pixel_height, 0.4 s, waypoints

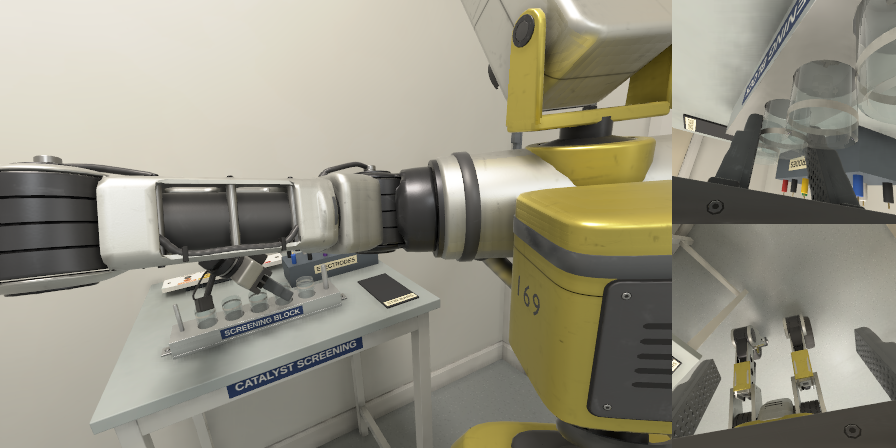R 435 67 637, 0 100 0, 99 0 -17, 110. L -146 288 559, 53 74 40, -61 0 80, 35. Base. Camera 346, -3 27 96, 99 11 0

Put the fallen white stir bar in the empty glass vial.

R548147279 L280291056500500500518 B500500500
